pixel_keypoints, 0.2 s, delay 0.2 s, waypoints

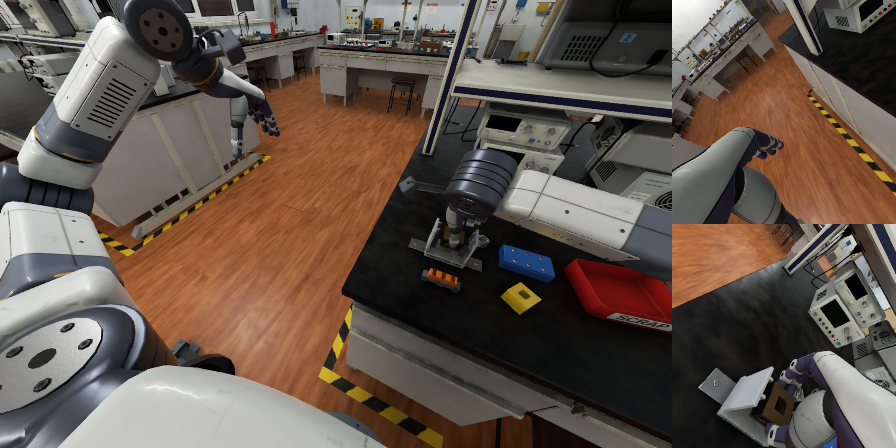R 271 23 511, 18 76 62, 44 -63 64, 39, tips 15 19 124, 24 73 125, 7 73 125, -10 41 60, -21 40 54. L -168 -177 477, 0 72 70, -44 63 -64, 96, tips 15 12 123, 21 -106 124, 4 -106 125, -13 -107 122, -28 -104 102. Base. Camera 448, 0 -72 -70

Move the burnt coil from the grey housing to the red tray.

R643412410629501431631481417t502523495i499489498m499490497r500501498l500501498 L404275500 B500499500
